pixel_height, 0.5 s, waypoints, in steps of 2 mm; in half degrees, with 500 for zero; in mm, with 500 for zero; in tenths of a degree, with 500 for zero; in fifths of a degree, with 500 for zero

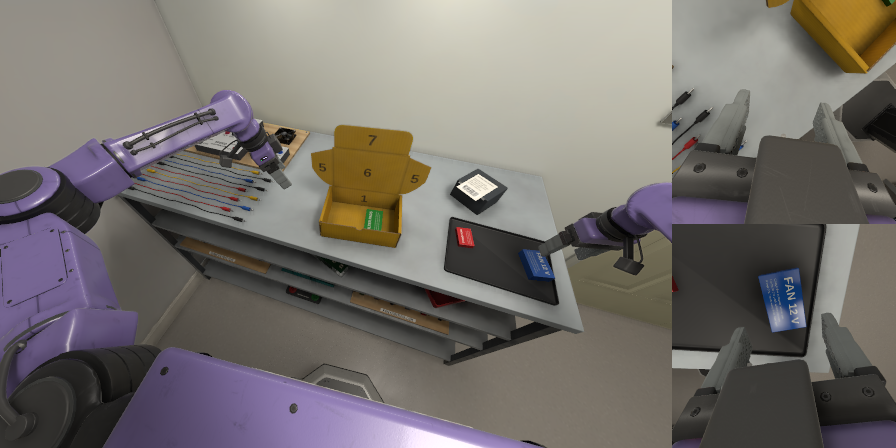R 571 514 301, 2 99 14, 99 0 -12, 77. L -154 456 520, 32 94 12, 36 -1 -93, 70. Base. Head 13 53. Camera 1477, 0 80 60, 100 0 0

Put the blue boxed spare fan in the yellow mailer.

R537262440500500500500 L281174511 B500500500 E499499
